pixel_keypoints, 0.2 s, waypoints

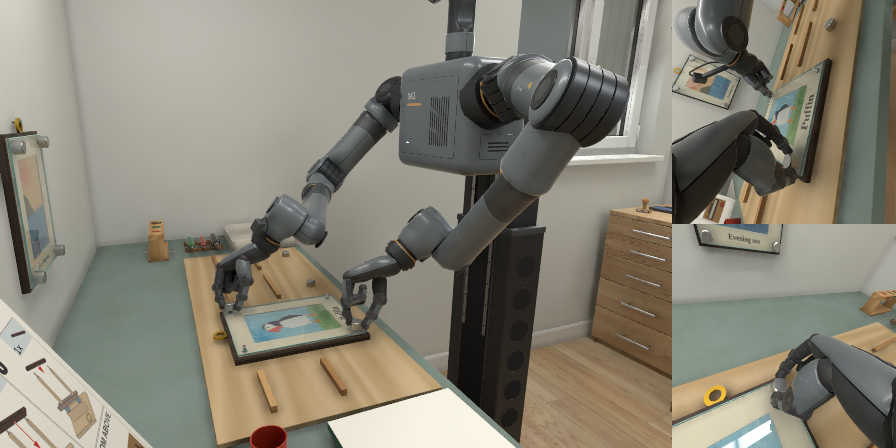R -223 167 934, -8 98 -17, -90 1 43, 8, tips 17 28 123, 25 61 124, 6 45 64, -14 43 56. L 40 184 852, -20 97 -12, 95 17 -26, 8, tips 17 -29 123, 25 -62 125, 6 -45 64, -14 -43 56. Base. Camera 425, 0 -97 -23

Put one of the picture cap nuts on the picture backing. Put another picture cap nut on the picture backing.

R399531497399615504390615499t500499500i500501500m500500500r500500500 L530549499526642502515638498t500501500i500499500m500500500r500500500 B500500500
